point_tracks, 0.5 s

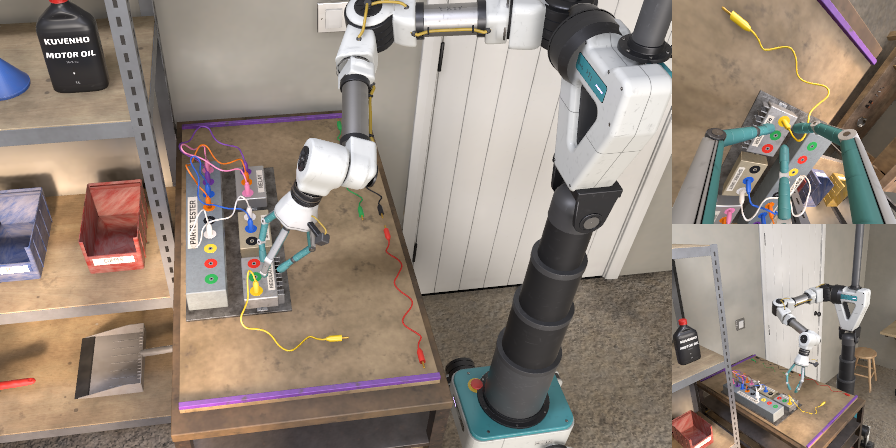R -135 86 1483, -38 67 64, -92 -18 -36, 32, tips 0 -23 200, 19 11 199, -19 11 200. Base. Camera 1229, 2 -72 -70
0: (288.8, 225.6, 1.407)
1: (281.0, 266.8, 1.492)
2: (257.1, 262.9, 1.474)
3: (0.000, -0.023, 0.200)
4: (0.019, 0.011, 0.199)
5: (-0.019, 0.011, 0.200)
base: (0.000, 0.000, 0.000)

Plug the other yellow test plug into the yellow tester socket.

0: (300.7, 267.4, 1.362)
1: (319.6, 306.9, 1.443)
2: (303.7, 308.1, 1.447)
3: (0.000, -0.014, 0.199)
4: (0.012, 0.007, 0.198)
5: (-0.012, 0.007, 0.199)
